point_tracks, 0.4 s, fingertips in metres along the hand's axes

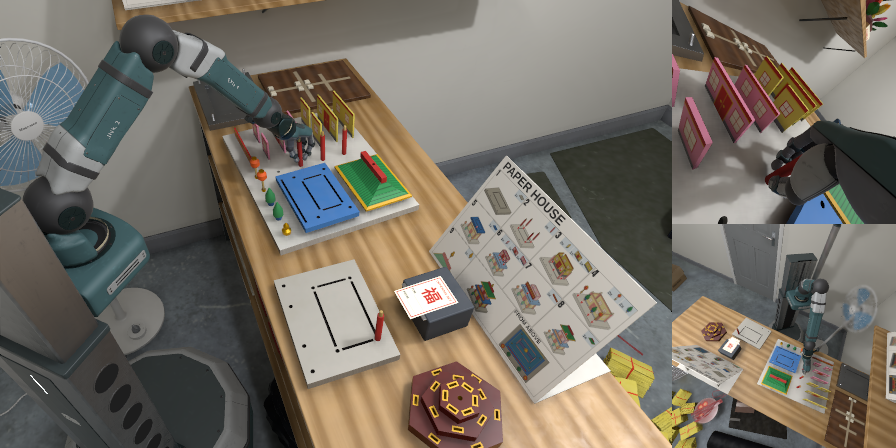R -105 -195 1408, -1 70 72, 69 -51 51, 7, tips 15 35 123, 24 56 125, 6 58 125. Base. Camera 928, 1 -70 -72
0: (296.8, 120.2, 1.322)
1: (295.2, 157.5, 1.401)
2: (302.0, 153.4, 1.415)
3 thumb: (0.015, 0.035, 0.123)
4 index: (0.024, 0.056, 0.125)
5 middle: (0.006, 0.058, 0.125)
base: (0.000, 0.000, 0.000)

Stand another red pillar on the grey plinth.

0: (296.7, 117.7, 1.316)
1: (295.9, 154.8, 1.397)
2: (301.0, 151.8, 1.407)
3 thumb: (0.015, 0.037, 0.123)
4 index: (0.023, 0.054, 0.124)
5 middle: (0.006, 0.056, 0.125)
